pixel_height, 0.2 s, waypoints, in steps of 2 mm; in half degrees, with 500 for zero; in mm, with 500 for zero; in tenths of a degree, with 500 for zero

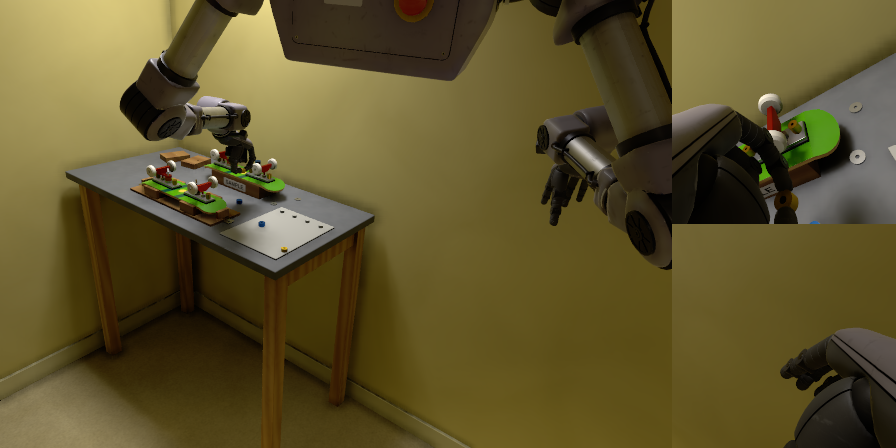R 484 343 879, 0 100 0, 33 0 94, 96, tips 15 -12 123, 26 105 124, 5 106 125, -16 106 122, -40 102 103. L -237 456 1274, 1 100 4, -36 4 -93, 4, tips 16 -32 108, 22 -57 110, 5 -45 65, -12 -42 58, -28 -39 53. Base. Camera 1348, 4 43 90, 100 -8 0

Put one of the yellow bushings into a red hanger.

R551209503500500500500t500500500 L222166454500512499496t501497499i500505497m500500500r500500500l500500499 B500500500
